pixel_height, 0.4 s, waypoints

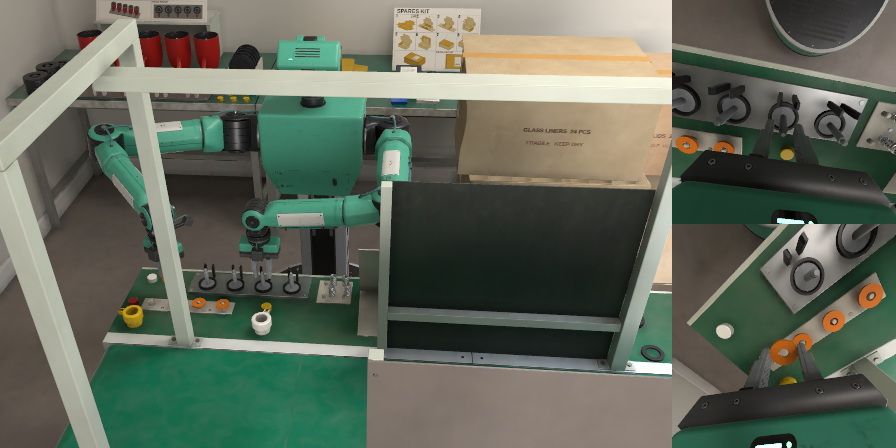R -503 1204 1519, -1 100 -1, 83 0 -56, 38. L -236 1228 1550, 0 100 0, 100 0 -9, 28. Base. Camera 1293, -1 56 83, 100 2 0

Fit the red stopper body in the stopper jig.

R198262101501446500490 L282263096500495500540 B500500500
